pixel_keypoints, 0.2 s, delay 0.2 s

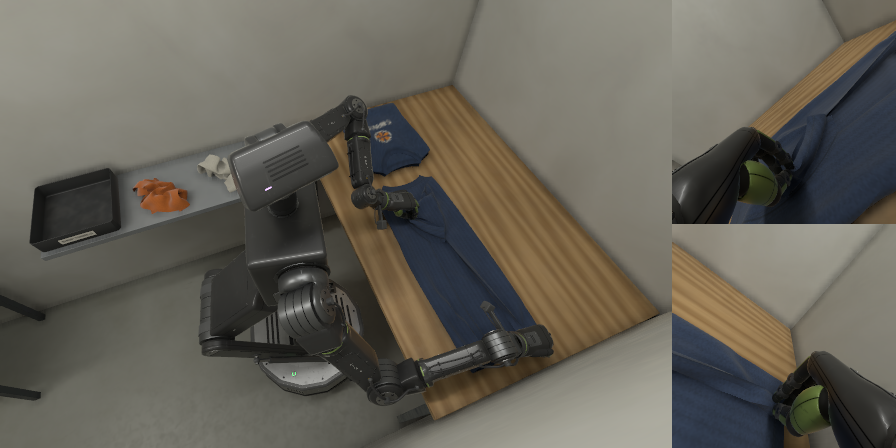R 549 329 983, 33 44 83, 91 -37 -17, 0, tips 14 35 124, 21 49 125, 2 47 126, -13 47 122, -28 49 109. L 252 -26 1202, 34 43 84, -91 37 18, 0, tips 16 -49 120, 24 -57 125, 4 -56 125, -12 -51 122, -28 -53 110. Base. Camera 1042, -1 -53 -84

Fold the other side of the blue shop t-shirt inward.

R699659501686673501693670502t505535483i497480490m503491494l500501500 L567463500568490500574487501t504480488i496518492m500509496r500500500 B500500500
